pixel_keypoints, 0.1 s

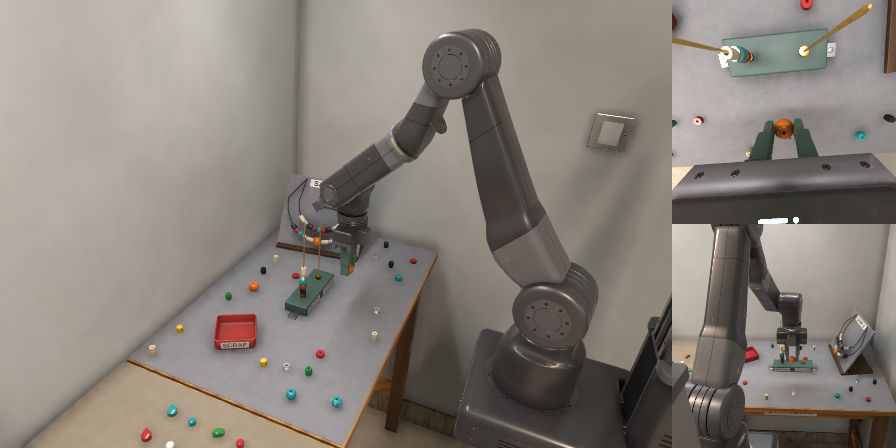R 28 103 1168, -6 88 47, 40 -41 82, 26. Base. Camera 748, 5 -88 -47

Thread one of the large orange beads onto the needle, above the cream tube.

R507469478501542481507531476 B500500500
